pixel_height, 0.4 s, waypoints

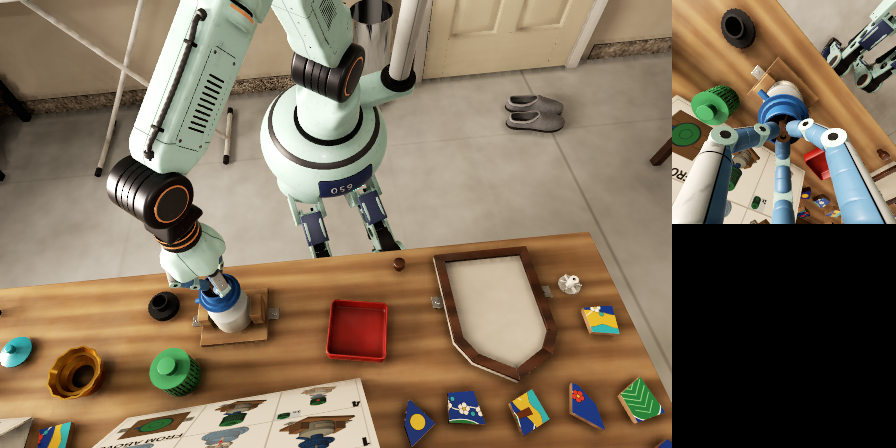R -245 649 319, 1 100 0, 95 -1 31, 10, tips 0 -14 143, 11 5 146, -12 5 146. Base. Camera 810, -5 83 55, 100 6 0

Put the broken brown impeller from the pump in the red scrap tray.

R210278174500500500490t500507496i483491488m518492489 B500500500
